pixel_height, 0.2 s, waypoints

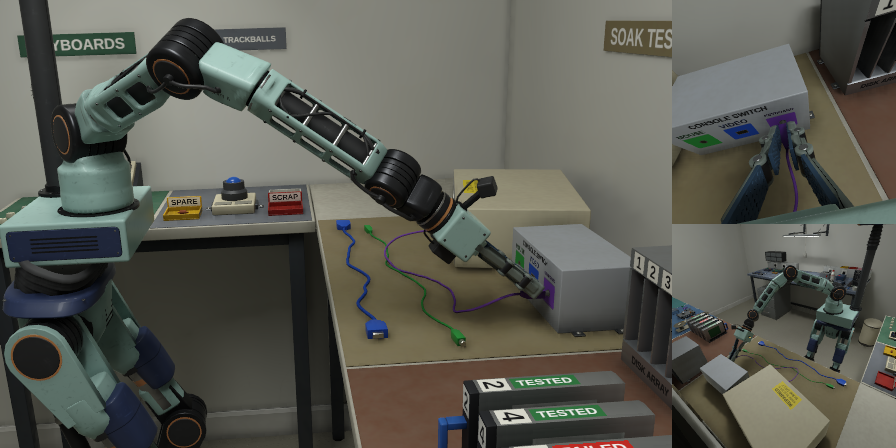R 292 411 1025, 76 64 7, 9 0 -100, 12. Camera 481, -1 28 96, 100 3 0

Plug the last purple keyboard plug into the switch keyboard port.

R535282068500501506488
